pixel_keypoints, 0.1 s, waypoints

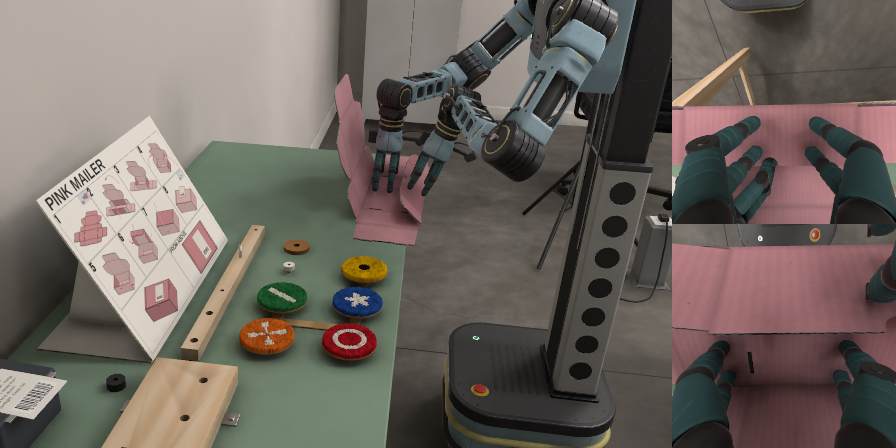R 128 -120 1763, -7 89 44, -18 43 -89, 112, tips 19 -64 131, 19 65 130, -19 64 131, -19 -64 131. L 204 -102 1659, -38 80 47, -21 42 -88, 50, tips 19 34 131, 19 -32 131, -19 -32 131, -19 32 131. Base. Camera 1432, 3 -90 -44

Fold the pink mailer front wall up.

R553370503551422500546448507t500504501i500491503m500499501r500501501 L633387481596452479609428497t500519500i500480500m500479499r500542493 B500499500
